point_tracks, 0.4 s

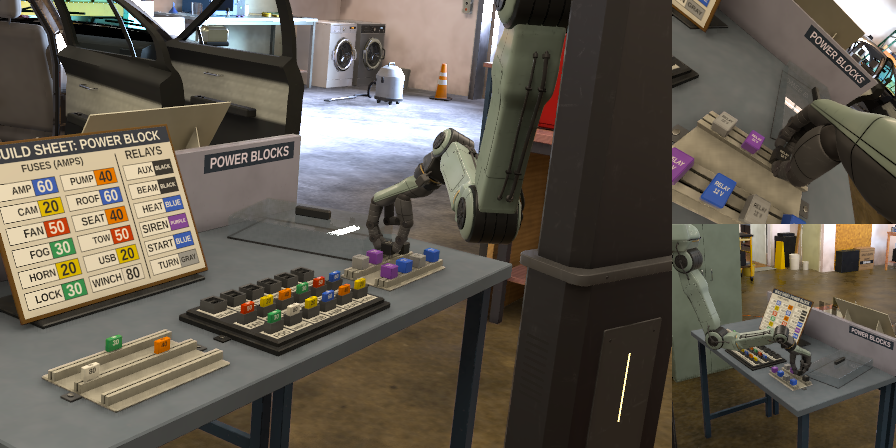R 116 42 2106, -8 96 26, -81 -21 55, 21, tips 19 36 149, 31 75 150, 8 76 149, -13 49 77. Base. Camera 613, 8 -96 -25
0: (392.8, 188.9, 2.075)
1: (395.5, 244.0, 2.095)
2: (379.8, 239.8, 2.117)
3: (0.019, 0.036, 0.149)
4: (0.031, 0.075, 0.150)
5: (0.008, 0.076, 0.149)
6: (-0.013, 0.049, 0.077)
base: (0.000, 0.000, 0.000)

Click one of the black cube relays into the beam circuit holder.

0: (382.5, 168.9, 2.028)
1: (382.4, 224.8, 2.051)
2: (372.3, 222.2, 2.065)
3: (0.023, 0.068, 0.136)
4: (0.029, 0.057, 0.144)
5: (0.007, 0.063, 0.143)
6: (-0.013, 0.050, 0.071)
